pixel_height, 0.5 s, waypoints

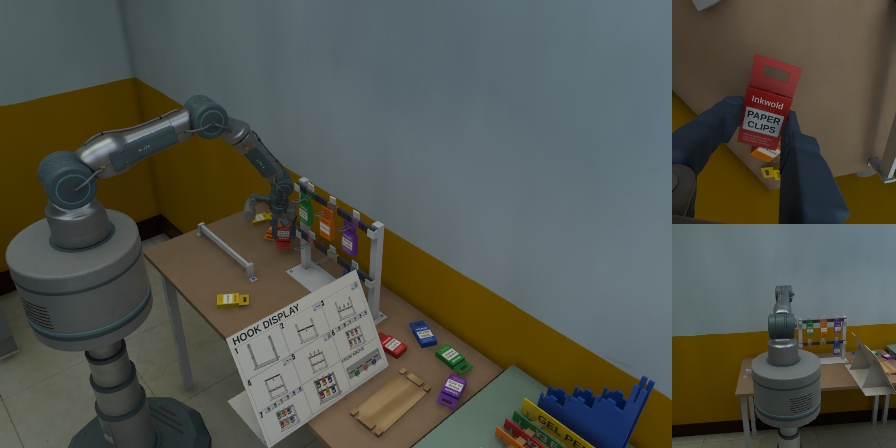R -209 1173 1726, -13 97 19, -99 -11 -9, 49. Base. Camera 1240, 0 55 84, 100 -1 0

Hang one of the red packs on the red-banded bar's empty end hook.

R263233085506575528496 B500500500
